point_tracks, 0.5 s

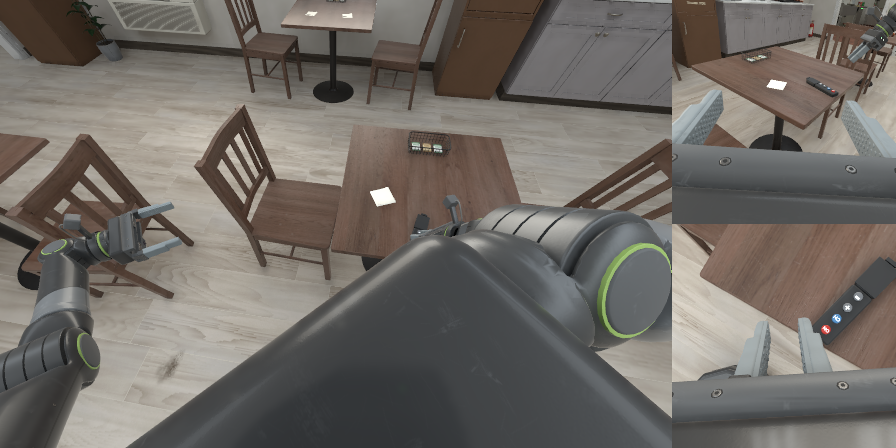R 242 35 714, -31 2 95, 90 -33 30, 25. L -405 -1 607, 88 -36 32, 48 73 -49, 110. Camera 823, 0 -54 -84
0: (450.0, 236.0, 0.601)
1: (412.4, 237.7, 0.708)
2: (424.9, 232.3, 0.721)
10: (113.4, 241.2, 0.569)
11: (174.4, 242.8, 0.575)
12: (166.3, 204.1, 0.639)

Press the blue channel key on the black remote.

0: (441.4, 243.0, 0.686)
1: (419.4, 243.3, 0.804)
2: (425.3, 242.6, 0.806)
10: (113.5, 241.1, 0.569)
11: (174.4, 242.7, 0.576)
12: (166.4, 204.0, 0.639)
